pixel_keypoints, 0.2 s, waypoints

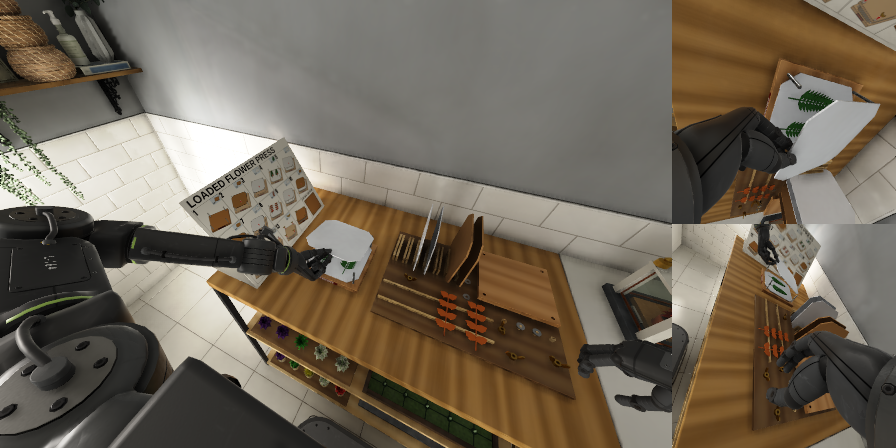R 414 246 344, 0 73 69, -52 -58 62, 30, tips 13 18 105, 19 61 105, 5 60 106, -9 34 55, -18 33 50. L -22 80 601, 84 -32 44, 3 -79 -62, 0, tips 13 -32 105, 20 -43 106, 4 -42 102, -9 -36 47, -19 -35 42. Base. Head 26 43. Camera 1400, 0 -73 -68

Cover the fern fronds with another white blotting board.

R849700500790765496745711504t500500500i500500500r500500500l500500500 L450583540491549526491560534t500486495i498506498m500504498r500500500l500500500 B500500500
